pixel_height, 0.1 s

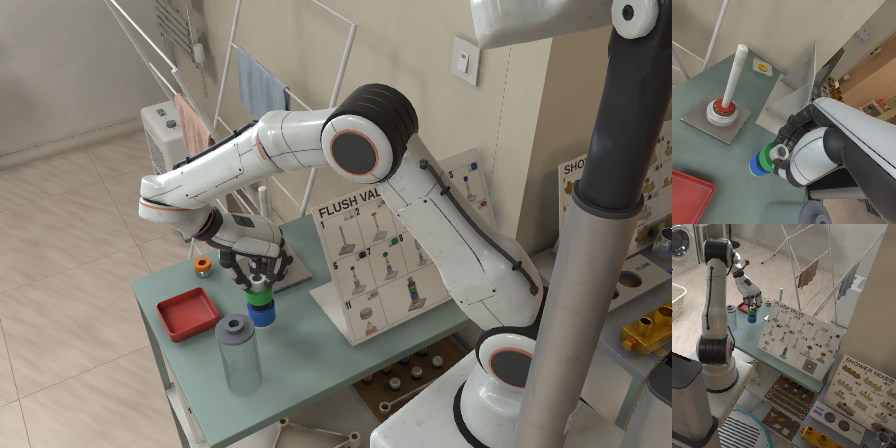R -183 875 931, 0 100 1, 90 0 43, 22, tips 21 45 176, 34 89 178, 8 87 177, -14 61 79, -31 60 72. Base. Camera 1035, -2 62 78, 100 3 0

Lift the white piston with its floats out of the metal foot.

R256283147500501501485t503524492i497485495m500490496r500500500l501500500 B500500500
